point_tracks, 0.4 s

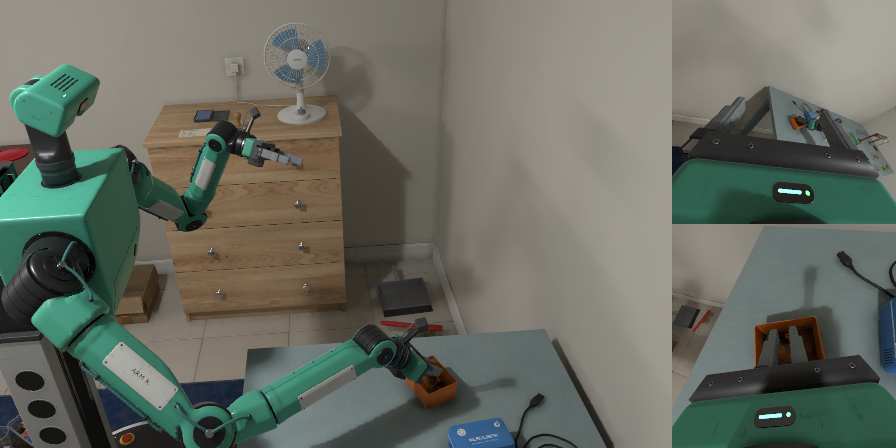R 223 332 1381, 69 37 62, 46 44 -77, 16. L -118 -170 1599, 93 32 -19, -22 9 -97, 110. Camera 1068, -4 -86 -51
0: (399.5, 354.8, 1.306)
1: (427.5, 362.0, 1.395)
2: (436.6, 371.8, 1.367)
10: (250.3, 145.9, 1.621)
11: (283.3, 159.0, 1.535)
12: (297.8, 159.8, 1.662)

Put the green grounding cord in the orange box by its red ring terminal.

0: (380.5, 343.1, 1.259)
1: (404.5, 339.8, 1.372)
2: (430.5, 367.9, 1.293)
10: (250.2, 145.9, 1.620)
11: (283.3, 159.0, 1.535)
12: (297.7, 159.8, 1.661)
